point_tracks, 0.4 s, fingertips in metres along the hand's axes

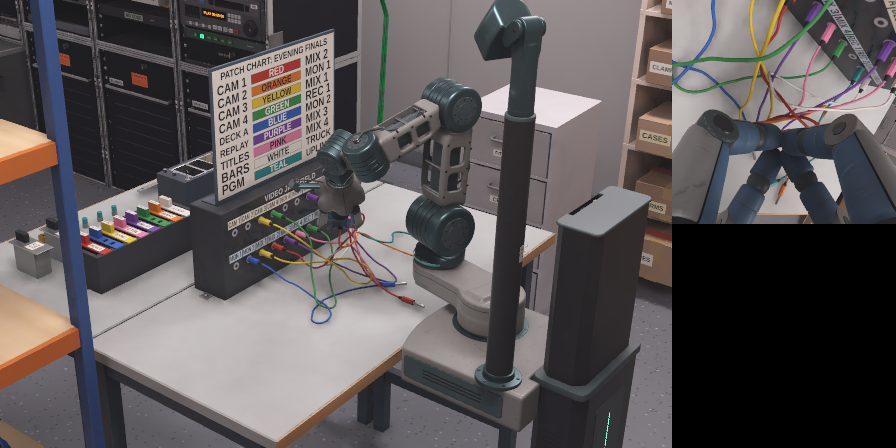R 9 -13 2272, 1 50 86, 72 -61 34, 5, tips 0 -16 155, 10 0 153, 0 8 153, -14 0 155. Base. Camera 2016, 0 -90 -43
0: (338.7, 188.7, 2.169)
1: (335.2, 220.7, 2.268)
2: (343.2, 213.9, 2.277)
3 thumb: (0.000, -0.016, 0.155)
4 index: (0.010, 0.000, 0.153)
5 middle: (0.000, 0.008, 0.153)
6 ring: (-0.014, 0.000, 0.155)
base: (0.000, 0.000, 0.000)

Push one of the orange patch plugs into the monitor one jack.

0: (322.9, 195.8, 2.144)
1: (309.6, 229.1, 2.236)
2: (313.5, 222.7, 2.247)
3 thumb: (0.000, 0.002, 0.144)
4 index: (-0.013, 0.000, 0.136)
5 middle: (0.000, -0.015, 0.136)
6 ring: (0.014, 0.000, 0.135)
